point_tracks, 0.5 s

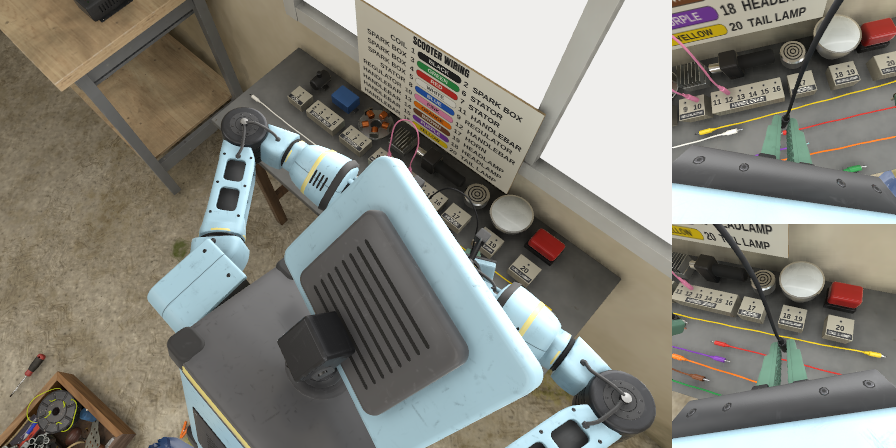R 310 71 1101, 38 -21 90, 92 23 -33, 10. L 190 -31 1161, 55 0 84, 38 89 -25, 10. Base. Camera 1189, -10 -41 -91
0: (464.1, 269.6, 0.992)
1: (464.6, 252.6, 1.105)
2: (477.8, 255.8, 1.096)
10: (391.4, 208.8, 1.060)
11: (416.5, 215.6, 1.157)
12: (411.3, 204.7, 1.165)
base: (0.000, 0.000, 0.000)

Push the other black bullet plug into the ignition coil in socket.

0: (439.5, 257.5, 1.005)
1: (451.7, 234.7, 1.105)
2: (459.8, 239.0, 1.099)
10: (377.4, 207.8, 1.066)
11: (411.2, 204.2, 1.148)
12: (406.0, 198.1, 1.156)
